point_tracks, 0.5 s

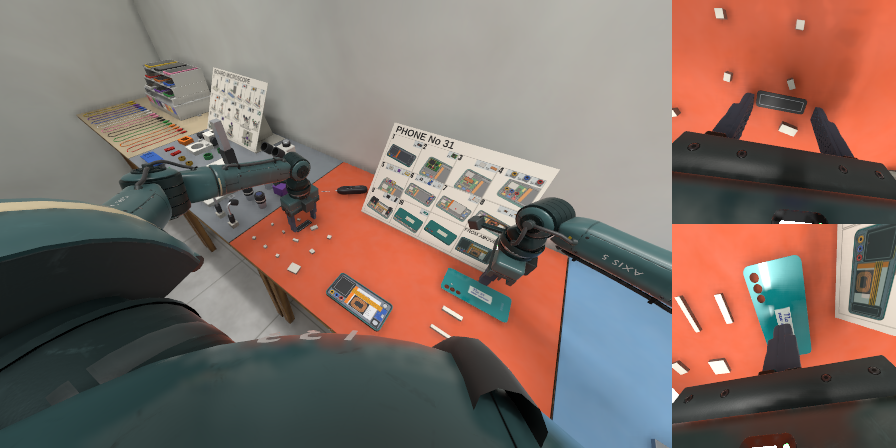R 359 132 543, 0 68 73, 57 -60 56, 0. L -107 -9 745, 0 68 73, 71 -52 49, 72. Base. Head 28 47. Camera 559, 0 -68 -73
0: (513.5, 247.9, 0.455)
1: (483.8, 281.2, 0.537)
2: (485.4, 275.1, 0.548)
10: (298.5, 191.8, 0.657)
11: (313.2, 213.5, 0.767)
12: (291.5, 227.7, 0.722)
base: (0.000, 0.000, 0.000)
head: (0.494, 0.820)

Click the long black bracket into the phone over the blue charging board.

0: (513.4, 247.9, 0.455)
1: (483.7, 281.2, 0.537)
2: (485.4, 275.1, 0.548)
10: (297.6, 193.7, 0.658)
11: (312.3, 214.6, 0.769)
12: (290.8, 229.2, 0.724)
